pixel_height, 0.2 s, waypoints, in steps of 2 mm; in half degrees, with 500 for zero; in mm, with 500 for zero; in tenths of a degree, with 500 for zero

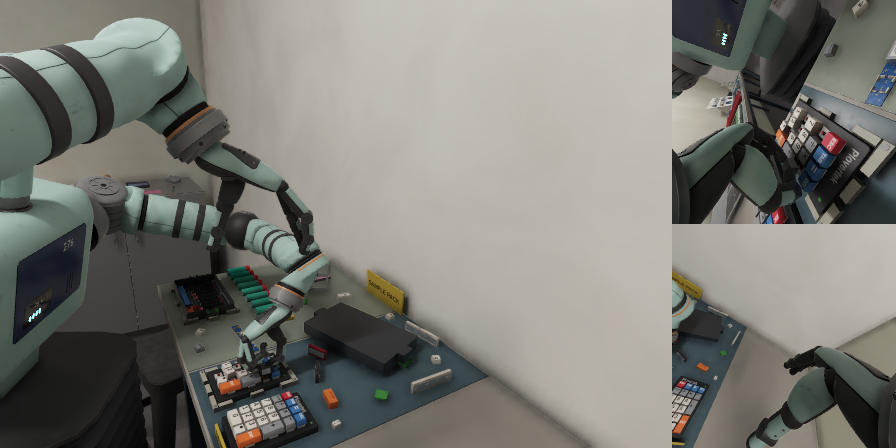R -83 158 425, 0 100 0, 100 0 9, 81, tips 13 -10 103, 18 89 104, 3 90 105. L -115 461 600, 15 95 -26, 87 0 49, 5, tips 15 -26 90, 15 -50 92, 6 -38 54. Base. Camera 1297, 1 30 95, 100 -2 0

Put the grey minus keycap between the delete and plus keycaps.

R258242569 L264370418500500500495t501497499i501504498m500500500 B500500500
